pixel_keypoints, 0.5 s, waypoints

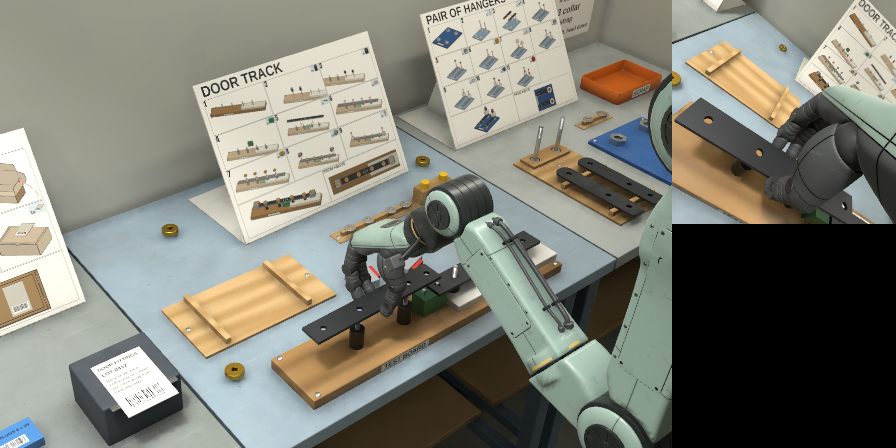R 59 112 1340, -4 81 58, -63 -47 62, 33, tips 19 29 148, 31 81 150, 8 82 150, -13 52 68. Base. Camera 1812, 4 -82 -57

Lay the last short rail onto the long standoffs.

R541524508544628510528608504t504537486i497479494m499481493r500500500 B500500500
